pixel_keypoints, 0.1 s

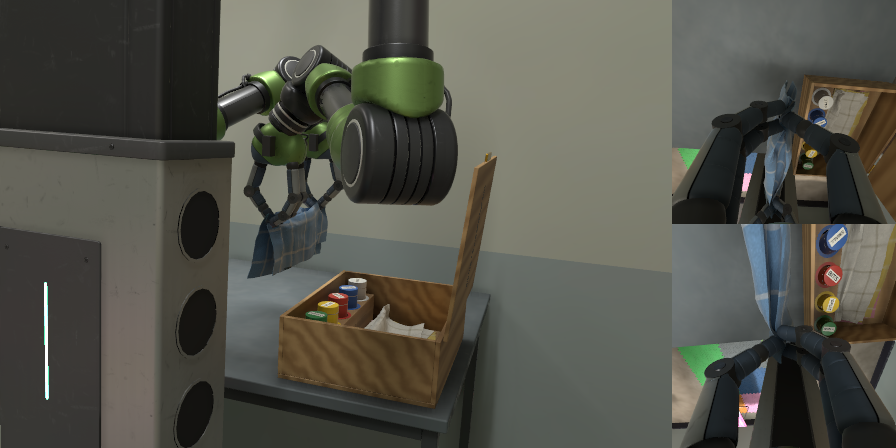R -97 -11 989, -5 98 18, 94 11 -32, 0, tips 0 -10 142, 12 2 144, -12 2 145. L -35 -40 1170, -5 98 18, 94 11 -32, 0, tips 0 6 141, 12 -7 145, -12 -5 145. Base. Camera 1200, 5 -98 -18

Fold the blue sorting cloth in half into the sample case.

R445379478436491478448493478t500515492i500488494m500486493 L486375482488470482478469482t500486493i500515492m500514494 B500500500
